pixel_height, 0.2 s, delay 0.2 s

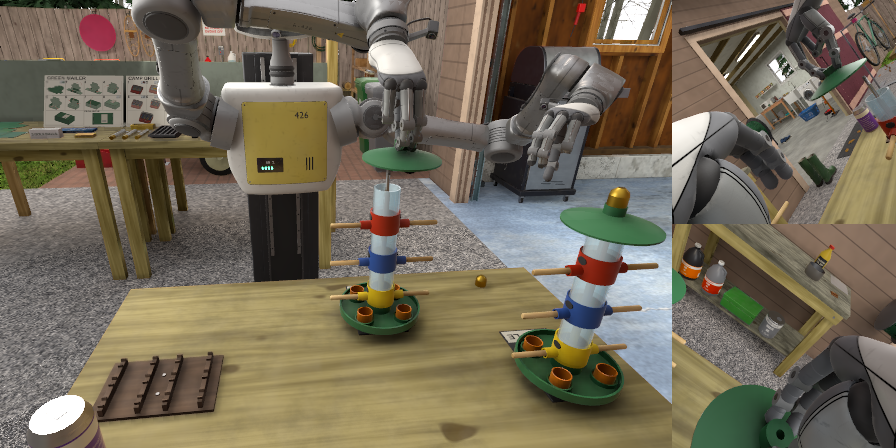R 107 137 636, 1 100 -1, 13 -1 -99, 17, tips 16 33 134, 27 66 136, 7 67 135, -11 47 60. L 381 200 717, -34 87 -37, 59 50 64, 66, tips 12 -10 134, 25 -92 136, 7 -92 135, -11 -44 72. Base. Camera 513, 1 41 91, 100 -1 0

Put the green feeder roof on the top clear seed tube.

R389141363501499501485t501522493i497486495m500491496r500499500 L542165312500500500501t500500500i500500500m500500500r500500499 B500500500
